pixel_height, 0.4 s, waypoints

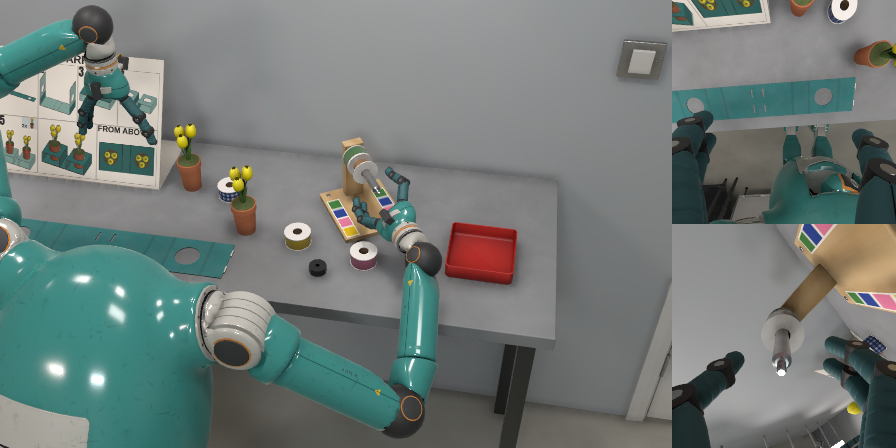R 58 1148 1403, -36 0 93, -66 71 -26, 76, tips 0 -47 146, 12 46 147, -12 46 147. L -457 983 1397, 0 100 0, 95 0 -32, 126, tips 0 75 145, 12 -74 147, -12 -74 147. Base. Camera 1272, -1 66 75, 100 2 0

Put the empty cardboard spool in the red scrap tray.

R365173124500500500501t500500500i500500500m500500500 L117131289 B500500500
